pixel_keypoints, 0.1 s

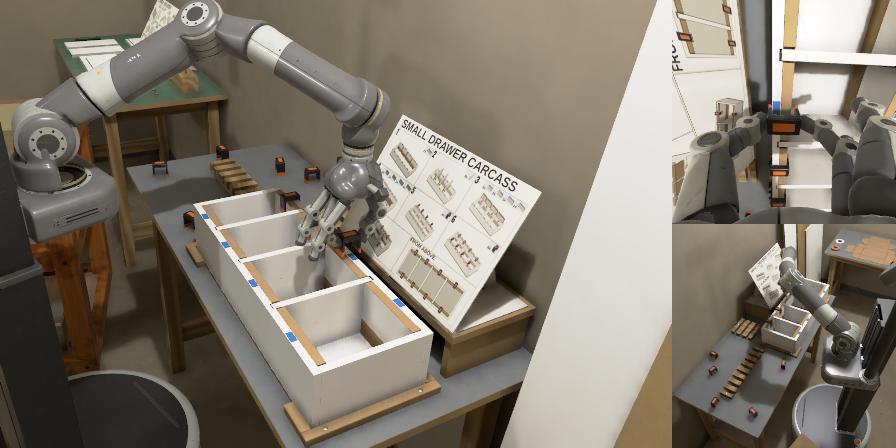R 28 25 1244, -7 87 49, -88 18 -45, 37, tips 0 -32 175, 30 96 176, 0 28 177, -30 95 176. Base. Camera 835, 5 -86 -50

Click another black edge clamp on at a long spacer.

R517439501521514498503520503t500527490i500500500m500460482r500500500 B500500500
